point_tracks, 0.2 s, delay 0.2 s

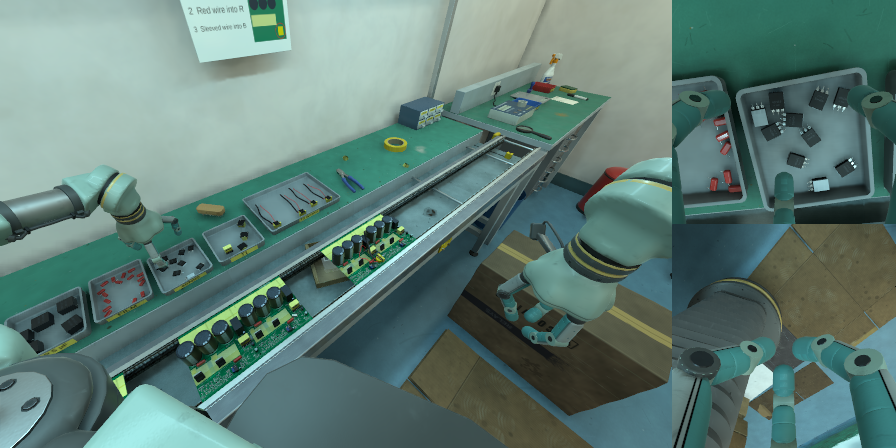R 306 155 410, -1 72 69, 83 39 -40, 17, tips 0 -17 146, 14 8 146, -14 8 147. L -488 64 698, -15 57 81, 47 -67 57, 97, tips 0 61 147, 47 -27 147, -47 -27 147. Base. Head 22 42. Camera 671, 1 -72 -69
0: (573.5, 276.2, 0.326)
1: (512.0, 312.8, 0.417)
2: (537.7, 325.0, 0.403)
3: (0.000, -0.017, 0.146)
4: (0.014, 0.008, 0.146)
5: (-0.014, 0.008, 0.147)
10: (137.0, 221.3, 0.601)
11: (175.4, 231.7, 0.731)
12: (138.5, 262.5, 0.665)
13: (0.000, 0.061, 0.147)
14: (0.047, -0.027, 0.147)
15: (-0.047, -0.027, 0.147)
base: (0.000, 0.000, 0.000)
head: (0.385, 0.734)

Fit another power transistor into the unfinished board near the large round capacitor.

0: (573.0, 276.0, 0.327)
1: (511.8, 312.6, 0.418)
2: (537.3, 324.7, 0.403)
3: (0.000, -0.016, 0.147)
4: (0.014, 0.008, 0.147)
10: (139.8, 223.6, 0.601)
11: (175.7, 240.6, 0.718)
12: (145.0, 260.3, 0.672)
13: (0.000, 0.047, 0.147)
14: (0.030, -0.017, 0.135)
15: (-0.030, -0.017, 0.135)
head: (0.384, 0.734)
